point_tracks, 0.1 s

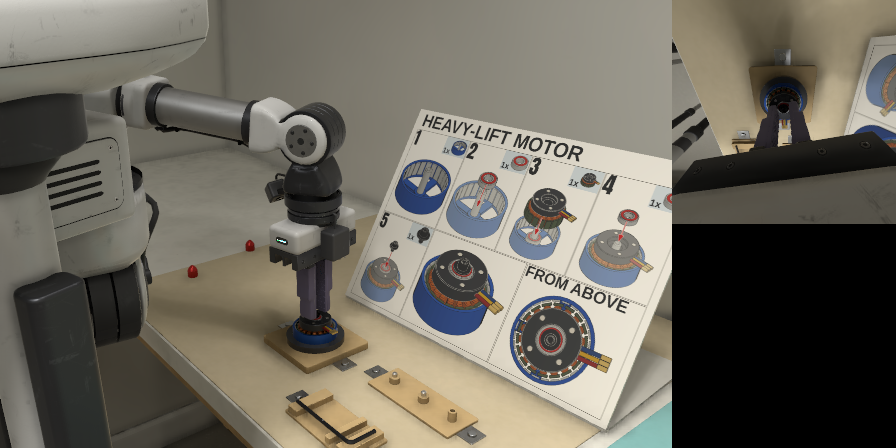R -27 104 882, 0 93 36, 64 -28 72, 16. Base. Camera 1332, 0 -93 -36
0: (312.6, 216.1, 0.839)
1: (304.7, 308.9, 0.869)
2: (323.3, 298.7, 0.895)
base: (0.000, 0.000, 0.000)

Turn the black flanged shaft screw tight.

0: (312.7, 216.7, 0.840)
1: (311.6, 311.0, 0.866)
2: (316.7, 298.1, 0.899)
